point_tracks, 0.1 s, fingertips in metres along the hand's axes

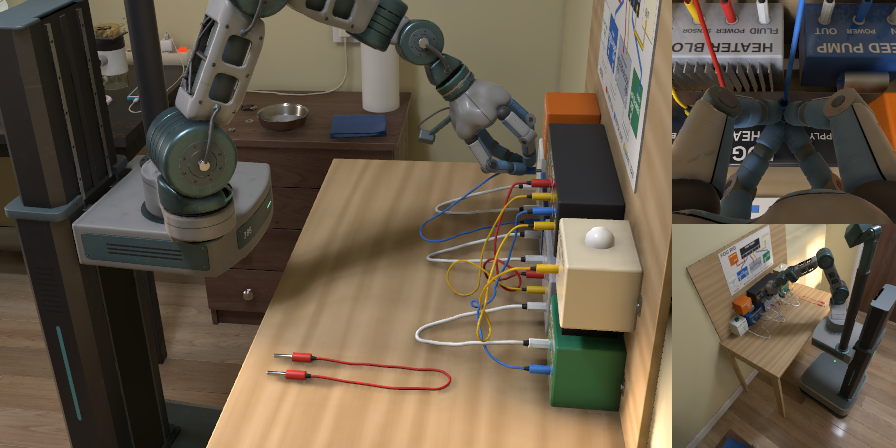R 307 -103 1384, 69 69 23, 62 -72 30, 6, tips 0 -15 154, 13 0 154, 0 10 152, -9 0 151. Base. Camera 1551, -5 -88 -47
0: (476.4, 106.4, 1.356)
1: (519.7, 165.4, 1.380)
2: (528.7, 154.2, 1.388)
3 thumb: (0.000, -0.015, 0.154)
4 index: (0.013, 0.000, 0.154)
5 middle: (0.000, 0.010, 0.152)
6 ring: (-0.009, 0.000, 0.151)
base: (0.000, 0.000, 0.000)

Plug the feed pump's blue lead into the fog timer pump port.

0: (476.4, 106.4, 1.356)
1: (520.8, 164.1, 1.381)
2: (527.6, 155.5, 1.387)
3 thumb: (0.000, -0.008, 0.150)
4 index: (-0.001, 0.000, 0.146)
5 middle: (0.000, 0.001, 0.146)
6 ring: (0.000, 0.000, 0.146)
